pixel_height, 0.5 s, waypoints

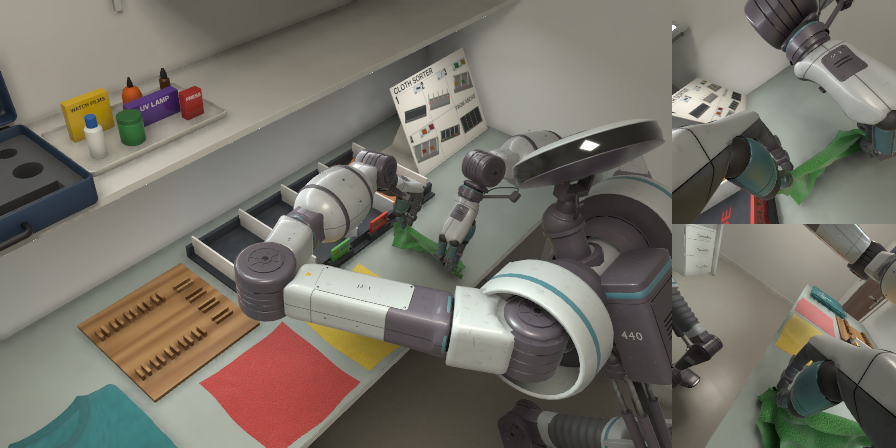R 327 1085 1196, 0 100 0, -67 0 -74, 0, tips 25 56 152, 30 76 153, 5 62 155. L 209 1040 1301, 2 100 2, -66 3 -75, 0, tips 22 -51 152, 30 -67 155, 5 -62 153. Base. Camera 1131, 1 63 78, 100 -2 0

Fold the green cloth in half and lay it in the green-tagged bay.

R456259029499500500500t499522490i500489496m502491495 L408221075500500500500t503479491i499516493m501507497 B500500500
